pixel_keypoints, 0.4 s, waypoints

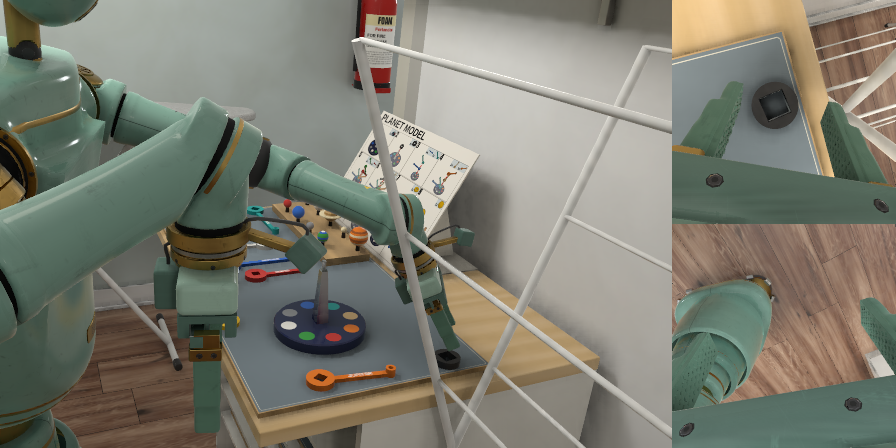R -116 139 607, -7 93 36, 14 37 -92, 110. L 181 171 1064, 44 85 29, -7 35 -93, 61. Base. Camera 601, 7 -93 -36

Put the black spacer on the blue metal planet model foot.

R373547500 L582602520613712520608674519 B500500500
